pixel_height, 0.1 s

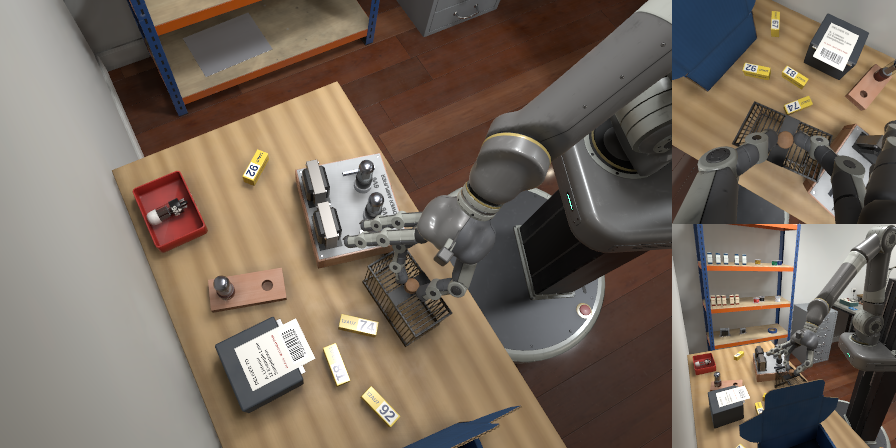R 169 799 231, -33 86 -39, -80 -4 60, 20, tips 0 -21 177, 30 125 157, 0 23 179, -30 125 157. Base. Camera 943, 4 92 38, 100 -4 0

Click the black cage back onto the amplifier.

R419271183500500500480t500525487i500494505m500460479r500493506 B500500500
